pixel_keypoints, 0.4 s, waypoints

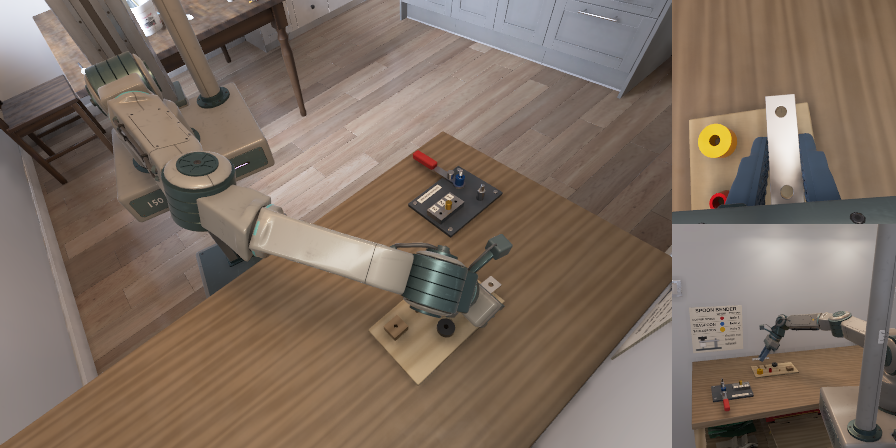R 250 124 632, 57 22 79, 56 61 -57, 23. Camera 675, -16 -60 -79

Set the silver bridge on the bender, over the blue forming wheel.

R614526533638549500644562519
